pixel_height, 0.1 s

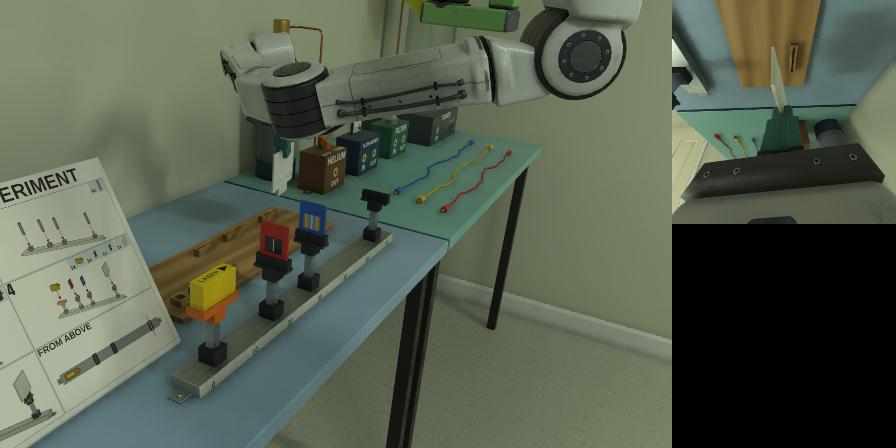R -84 361 1298, 10 93 36, -96 -1 28, 3. Base. Camera 541, 3 37 93, 100 -8 0

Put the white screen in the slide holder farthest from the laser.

R295146191500481500497 B500500500
